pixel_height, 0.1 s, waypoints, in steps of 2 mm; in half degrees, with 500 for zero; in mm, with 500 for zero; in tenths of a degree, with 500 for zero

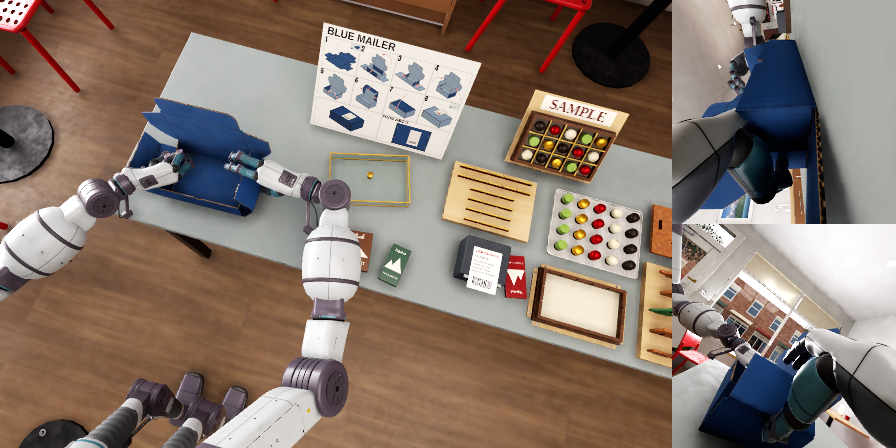R -210 1025 441, -70 64 31, -59 -77 25, 106, tips 22 -5 153, 30 121 155, 6 121 154. L -429 1091 548, 22 40 89, -95 27 11, 0, tips 25 -50 133, 31 -68 136, 8 -56 78. Base. Camera 1936, 2 96 29, 100 -2 0

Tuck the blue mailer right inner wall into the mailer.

R240173461505500513499t500501500i501500500m500499500 L181151420503501499500t501486492i500514491m500501502 B500500500
